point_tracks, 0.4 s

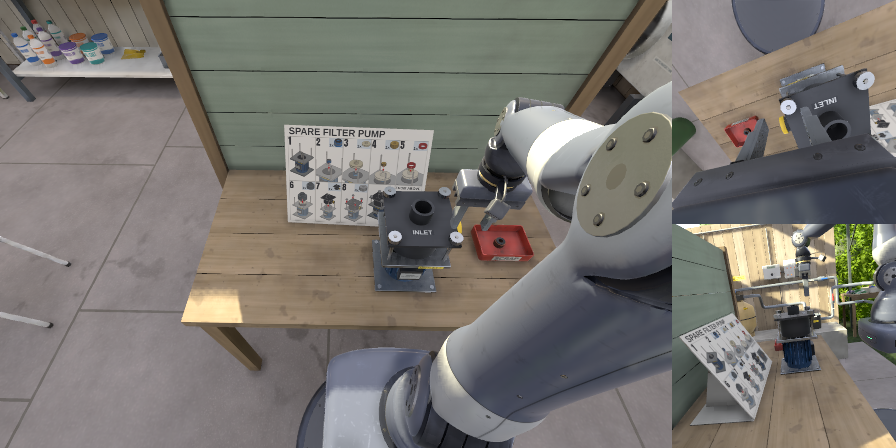R 267 -3 605, -1 59 81, -100 -6 4, 49. Base. Camera 799, 0 -59 -81
0: (495.3, 178.7, 0.509)
1: (487.1, 222.6, 0.604)
2: (451.7, 220.4, 0.607)
base: (0.000, 0.000, 0.000)

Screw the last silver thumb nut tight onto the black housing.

0: (555.3, 185.3, 0.458)
1: (539.3, 224.8, 0.563)
2: (492.2, 237.2, 0.546)
